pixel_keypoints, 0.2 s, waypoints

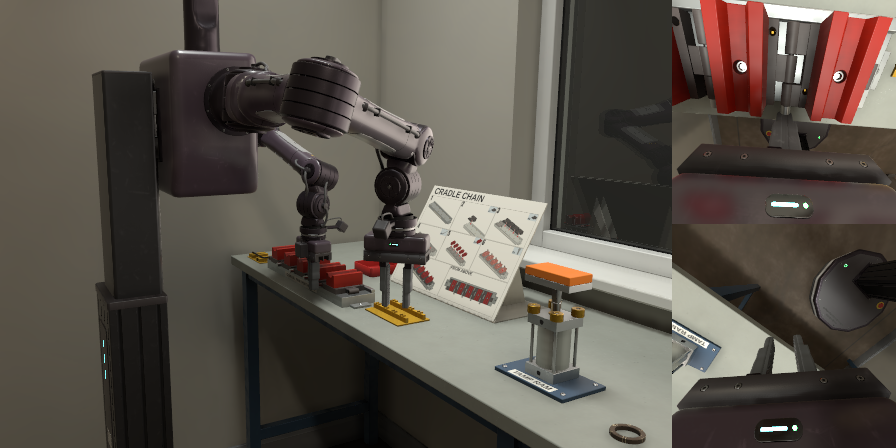R 108 137 1140, 0 98 17, -95 -5 30, 26. L -57 156 1619, 0 98 17, 48 15 -86, 0. Base. Camera 471, 0 -98 -17

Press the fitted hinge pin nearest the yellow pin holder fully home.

R560514500 L479519501481589501477587501 B500500500
